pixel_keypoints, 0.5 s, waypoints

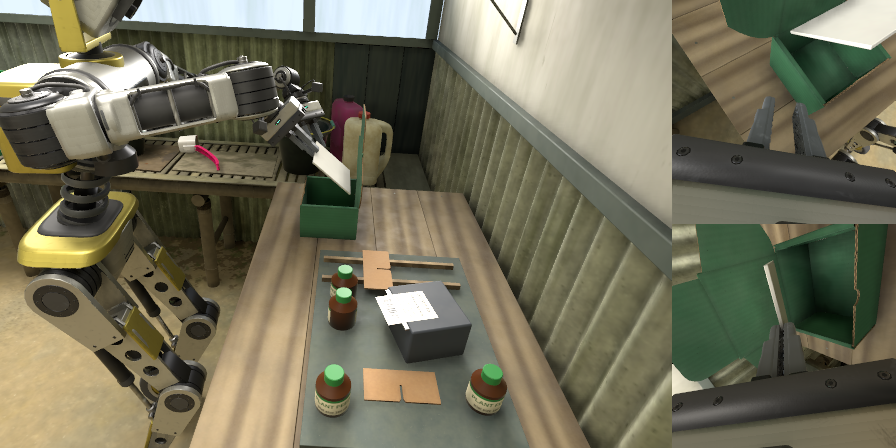R -57 -181 1025, 71 61 35, -71 59 38, 3. L -52 -220 1181, 42 91 -2, -73 32 -60, 22. Base. Camera 581, 5 -85 -52

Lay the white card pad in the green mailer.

R454371529487424534482429530 L463325500 B500500500
